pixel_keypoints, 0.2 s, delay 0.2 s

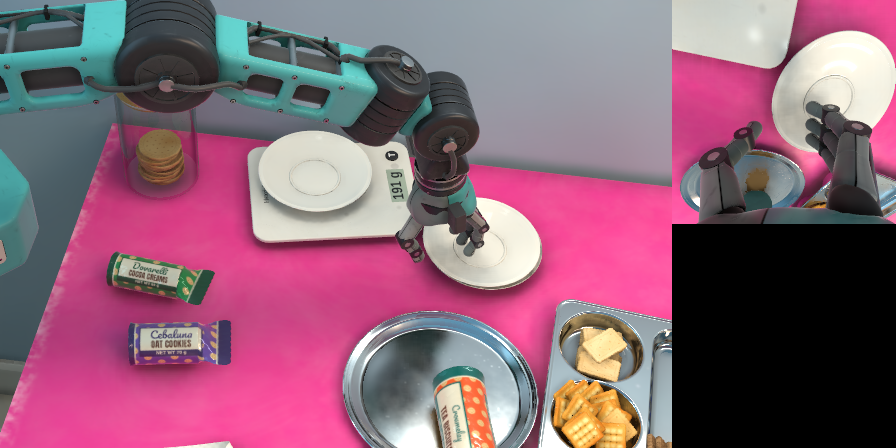R 129 25 1381, 7 63 78, 92 -33 19, 44, tips 0 -30 122, 19 28 123, 0 29 123, -19 29 123. Camera 1090, 5 -67 -74

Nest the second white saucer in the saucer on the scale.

R603432506578540506628513506t500499500i500500500m500500500r500500500
